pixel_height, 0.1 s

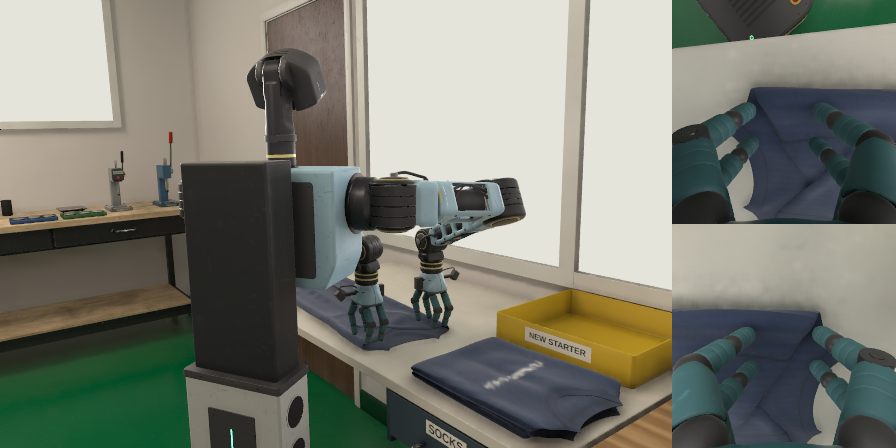R 247 499 1387, 0 100 0, 46 0 -89, 51, tips 18 -33 131, 19 33 131, -19 34 131, -19 -33 131. L 65 499 1294, 0 100 0, -46 0 89, 50, tips 19 33 131, 19 -33 131, -19 -33 131, -19 33 131. Base. Camera 532, -1 16 99, 100 3 0

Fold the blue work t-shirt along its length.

R431320026500500500499t500499500i500500500m500500500r500500500 L366334026500500500501t500500500i500500500m500500500r500500500 B500500500
